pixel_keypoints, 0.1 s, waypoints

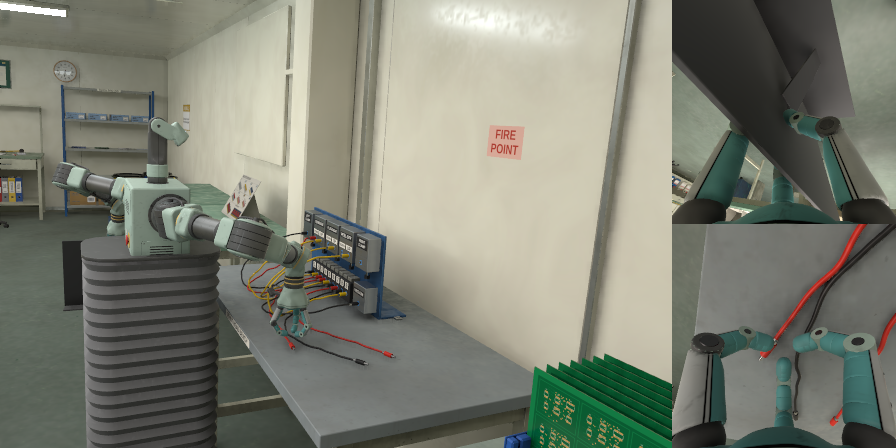R -129 329 1642, -5 99 15, 92 -2 39, 24, tips 0 -21 132, 17 10 131, -17 10 131. L -944 119 2409, -17 90 39, 41 43 -80, 0, tips 0 7 147, 5 -6 146, -4 -6 145. Base. Camera 650, 6 -98 -18

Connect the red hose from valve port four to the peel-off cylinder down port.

R456622503446681502464678505t500500501i501501502m499501502 L283501500284545490281532509t500462468i460526451m538526454 B500500500
